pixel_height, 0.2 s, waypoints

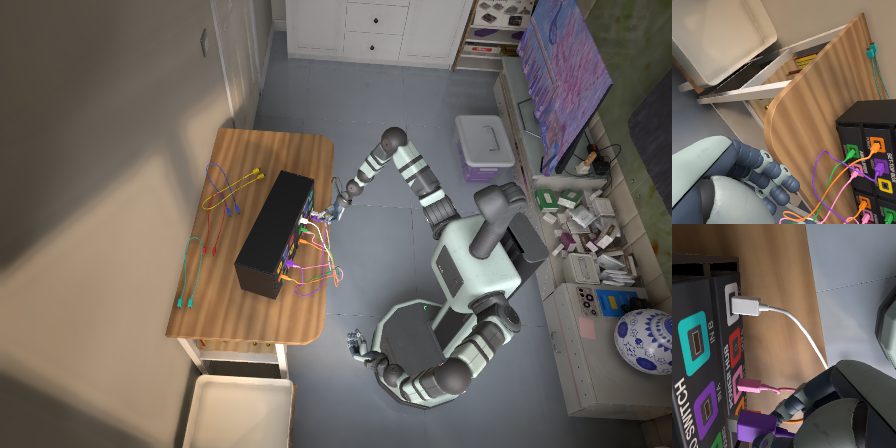R 17 1535 1031, -87 22 -44, 25 97 -1, 2, tips 13 28 105, 14 49 106, 6 38 52, -9 36 47. L 142 1471 524, -33 -8 94, 49 -87 10, 24, tips 12 -21 104, 18 -58 106, 3 -57 105, -10 -58 102. Base. Camera 1658, 5 83 55, 100 -5 0

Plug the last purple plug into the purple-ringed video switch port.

R317219115491496505498t502516495i501484494m500500500r500500500 L353334187500500500499t500500500i500500500m500500500r500500500 B500500500
